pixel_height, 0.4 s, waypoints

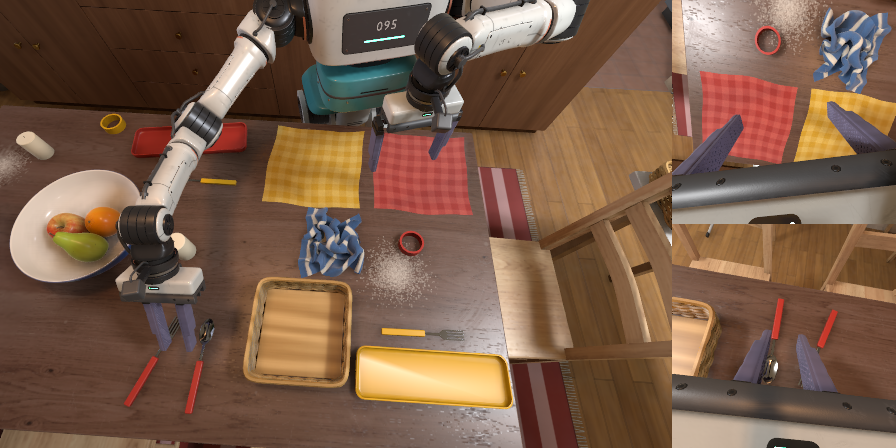R -299 657 50, -2 78 -62, -100 0 4, 39. L 156 545 415, 0 100 0, -97 0 -24, 128. Base. Camera 754, 2 90 43, 100 -2 0

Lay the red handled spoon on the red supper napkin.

R189367046497501501500 L403157209 B500500500
